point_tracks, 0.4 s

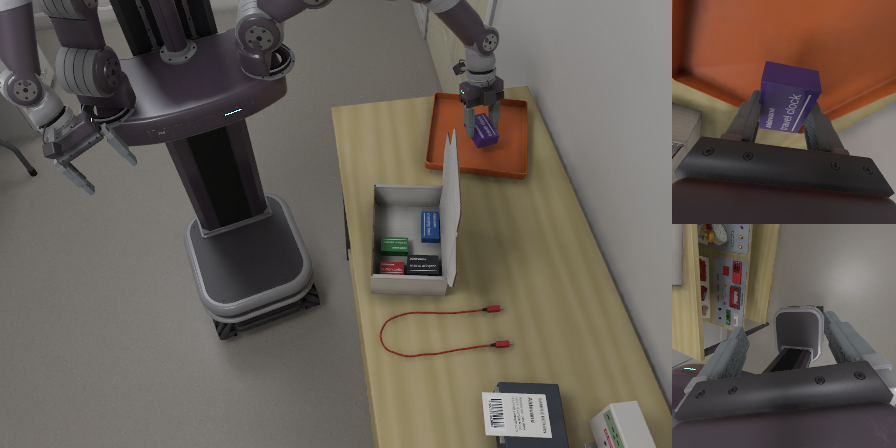R -458 -104 1137, 44 62 65, -83 56 2, 94. L 366 -242 1409, 16 81 57, 96 -27 12, 53. Base. Camera 1115, -5 -56 -83
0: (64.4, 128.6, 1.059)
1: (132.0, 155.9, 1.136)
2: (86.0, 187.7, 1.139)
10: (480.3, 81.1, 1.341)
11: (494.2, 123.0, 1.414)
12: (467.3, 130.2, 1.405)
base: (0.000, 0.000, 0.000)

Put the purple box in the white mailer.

0: (63.9, 128.6, 1.059)
1: (131.6, 155.9, 1.136)
2: (85.7, 187.7, 1.139)
10: (465.1, 70.3, 1.278)
11: (479.8, 112.3, 1.357)
12: (455.9, 122.2, 1.342)
